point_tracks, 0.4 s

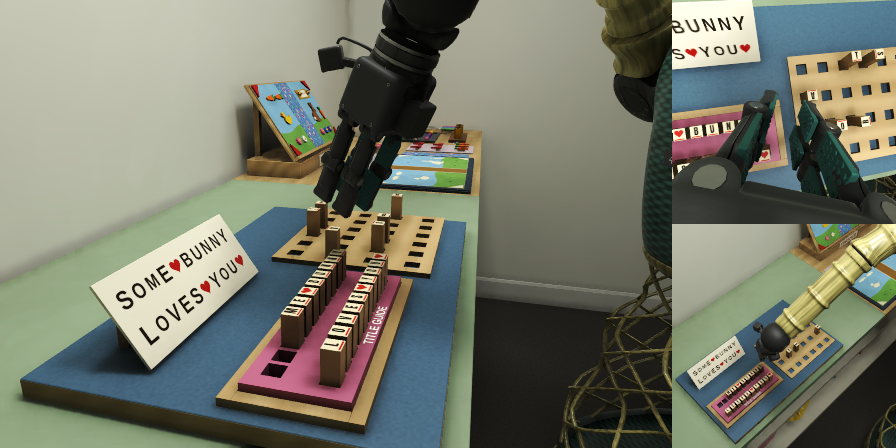R 13 -39 582, -34 78 52, 63 -22 75, 26. Camera 1036, 1 -95 -30
0: (388.2, 91.2, 0.520)
1: (333.5, 191.8, 0.565)
2: (358.3, 184.9, 0.600)

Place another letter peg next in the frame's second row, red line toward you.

0: (380.5, 103.9, 0.569)
1: (350.6, 189.2, 0.646)
2: (386.4, 188.2, 0.652)
